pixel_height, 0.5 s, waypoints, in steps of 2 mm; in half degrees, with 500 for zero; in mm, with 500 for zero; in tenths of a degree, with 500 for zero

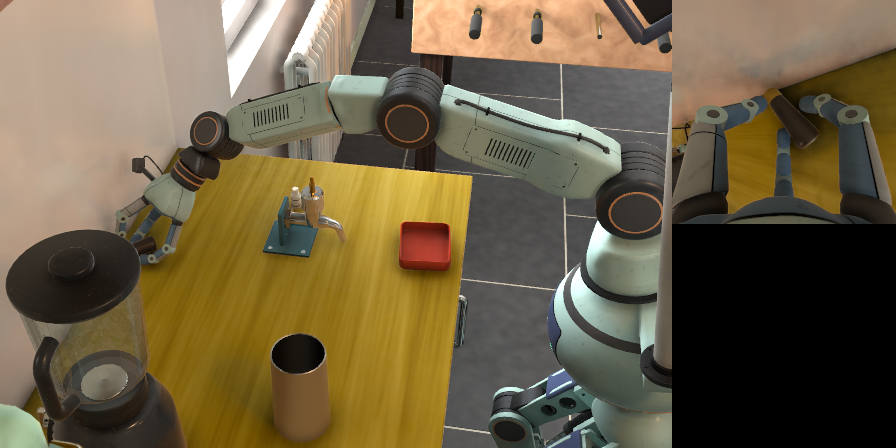R -374 984 1167, -63 70 -34, 62 72 32, 43, tips 0 -31 147, 26 14 146, -26 14 146. Base. Camera 1906, -1 63 78, 100 1 0

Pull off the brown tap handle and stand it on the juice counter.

R133248458500500500486t500509500i494497501m507497501 B500500500
